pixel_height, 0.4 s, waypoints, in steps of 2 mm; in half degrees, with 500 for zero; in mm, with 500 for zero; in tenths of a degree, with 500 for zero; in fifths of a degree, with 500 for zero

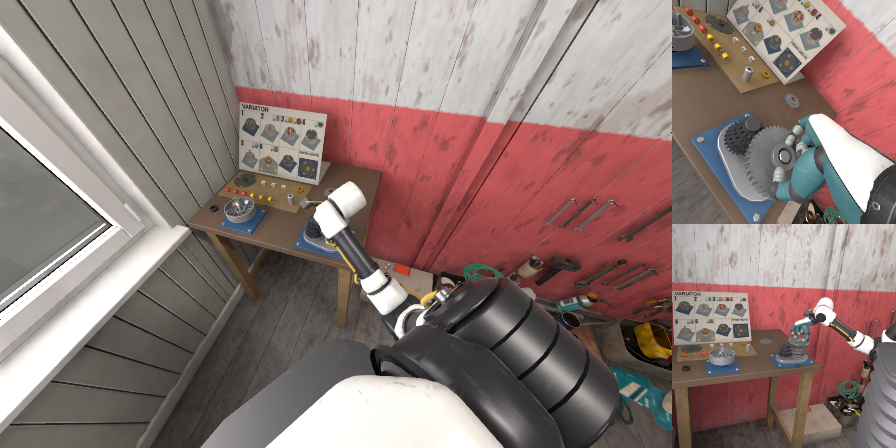R -3 562 501, -5 100 0, -9 0 100, 21, tips 17 21 107, 17 70 108, 6 45 63, -10 42 56, -22 42 51. Base. Head -36 48. Camera 1490, 1 75 66, 100 -1 0

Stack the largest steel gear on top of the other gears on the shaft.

R333222463500501501485t501518493i504483492m500500500r500500501l501500500 B500500500
